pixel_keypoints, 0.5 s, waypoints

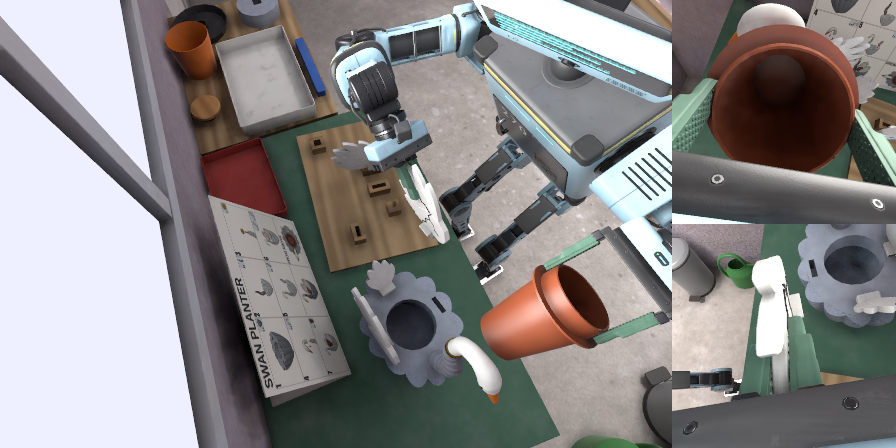R 156 -63 767, 44 84 31, -84 51 -19, 9. L 333 102 551, -67 55 49, -39 -83 40, 100. Base. Camera 992, -5 -41 -91

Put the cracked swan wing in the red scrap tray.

R521315564550396547541402555 L834541500715557496766665503 B500500500
